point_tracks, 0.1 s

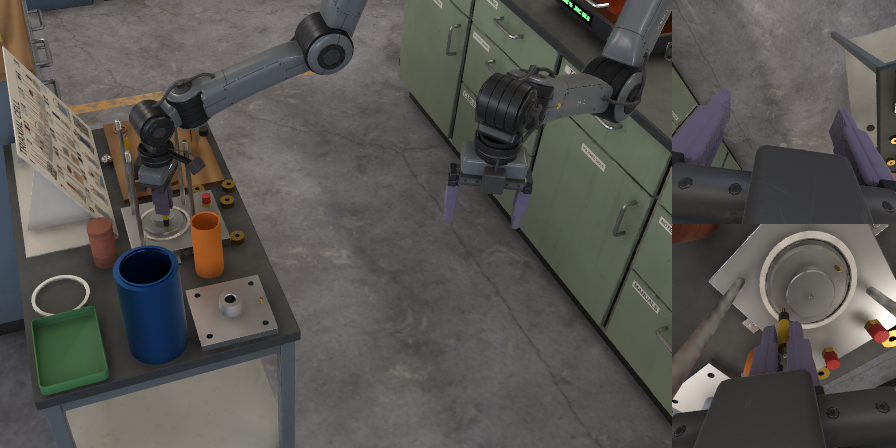R -356 -38 1633, -4 74 67, 16 -66 73, 11. L 231 -16 1245, -4 74 67, -99 -10 6, 94. Base. Camera 1191, 4 -74 -67
0: (156.3, 158.7, 1.553)
1: (160.6, 209.6, 1.622)
2: (165.4, 200.0, 1.645)
10: (494.5, 152.2, 1.165)
11: (445.1, 209.4, 1.249)
12: (517.7, 216.9, 1.242)
base: (0.000, 0.000, 0.000)

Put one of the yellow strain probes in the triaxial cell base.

0: (156.9, 162.8, 1.559)
1: (161.5, 212.5, 1.631)
2: (165.5, 204.3, 1.650)
10: (494.5, 152.2, 1.165)
11: (445.1, 209.4, 1.248)
12: (517.7, 216.9, 1.242)
